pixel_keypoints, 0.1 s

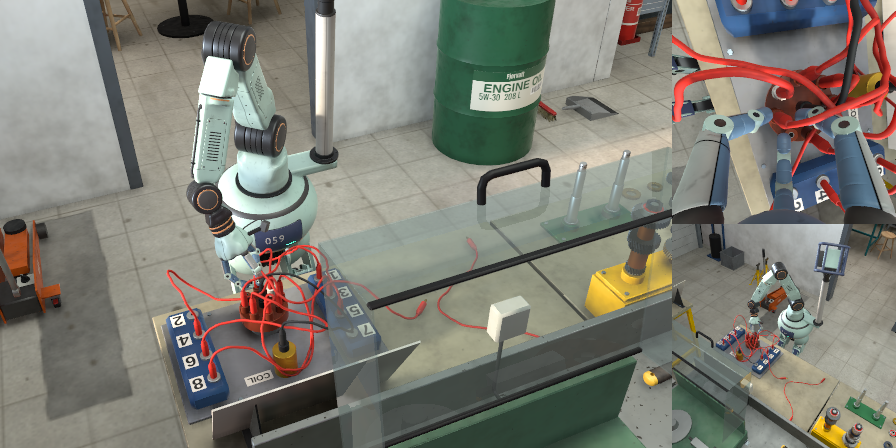R -204 135 1727, 41 80 44, -32 57 -75, 31, tips 0 -24 146, 18 12 146, -21 12 147. Base. Camera 1280, -3 -80 -60

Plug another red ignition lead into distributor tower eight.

R401523494423568502416591498t500500500i504500501m500501500 B500500500
